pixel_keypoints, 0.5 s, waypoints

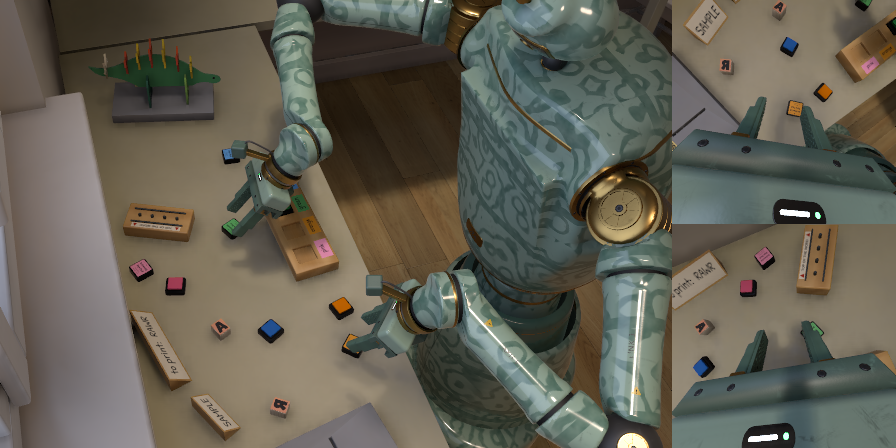R -180 -11 1378, -62 61 50, -24 -75 61, 48. L 43 172 1206, -58 33 75, 42 -67 61, 49. Base. Camera 1147, 6 -64 -76

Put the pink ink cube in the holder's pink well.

R393495465354573468354527470 L574632500 B500500500
